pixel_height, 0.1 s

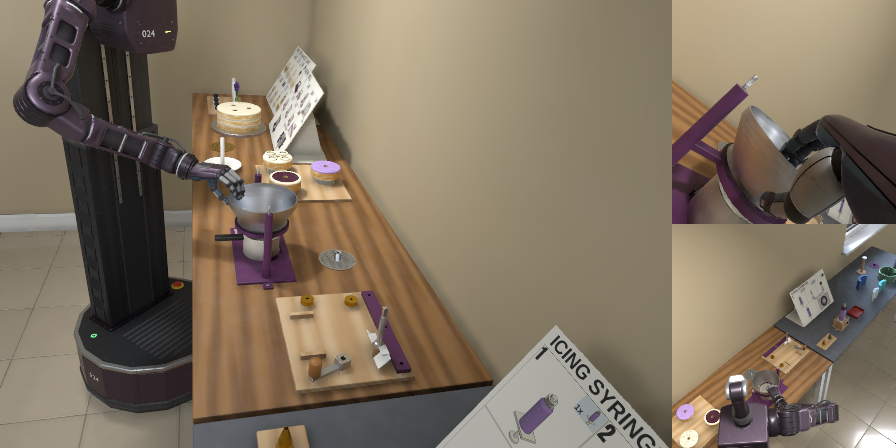R -196 561 1112, 57 81 -13, 81 -58 -7, 28, tips 13 19 104, 18 59 105, 4 59 105, -10 60 102, -23 62 92. Base. Camera 707, 5 48 88, 99 -10 0

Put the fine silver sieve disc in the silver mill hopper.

R229190161500500500501t500500500i500500500m500500500r500500500l500500500 B500500500
